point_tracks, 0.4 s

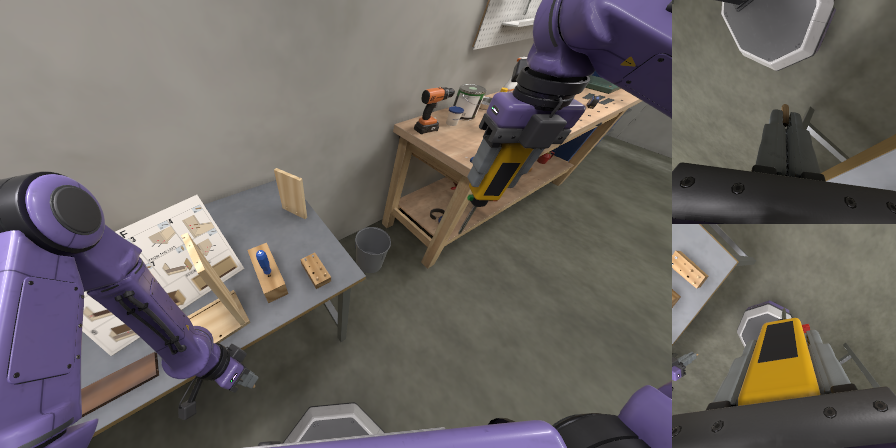R 261 -78 396, 0 67 74, 100 3 -3, 46. L -220 396 607, 34 69 64, -79 -15 59, 6. Base. Camera 760, 0 -67 -74
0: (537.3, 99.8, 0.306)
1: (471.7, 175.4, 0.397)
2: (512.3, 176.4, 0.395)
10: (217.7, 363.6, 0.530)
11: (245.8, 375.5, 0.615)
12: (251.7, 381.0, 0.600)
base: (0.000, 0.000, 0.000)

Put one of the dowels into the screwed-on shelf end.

0: (538.1, 98.8, 0.305)
1: (475.2, 174.9, 0.395)
2: (509.8, 175.8, 0.394)
10: (193.3, 335.4, 0.552)
11: (220.7, 341.0, 0.653)
12: (225.7, 344.7, 0.645)
